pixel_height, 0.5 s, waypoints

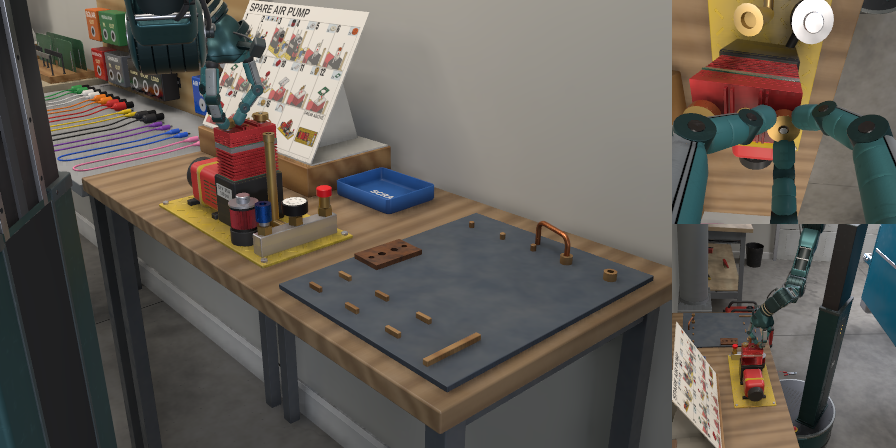R -185 283 1165, 0 100 0, -96 0 -26, 18, tips 0 -16 151, 14 8 151, -17 10 152. Base. Camera 468, -1 38 93, 100 3 0

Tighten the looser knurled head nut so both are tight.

R227116186500506500502t500499500i501500500m498500500 B500500500
